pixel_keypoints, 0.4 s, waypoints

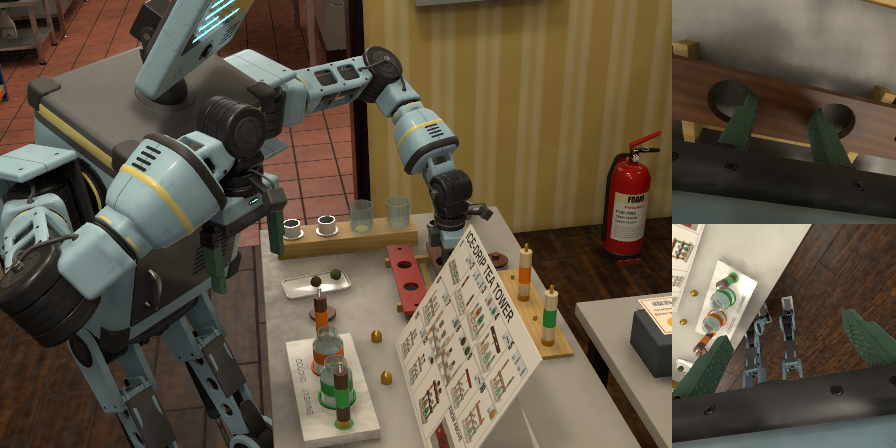R -123 57 1203, 6 87 48, -60 41 -68, 110. L 253 107 1909, 5 87 49, 9 48 -87, 48. Base. Camera 1055, -6 -87 -48

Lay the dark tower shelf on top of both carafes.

R403445500 L612474489615556491609535488
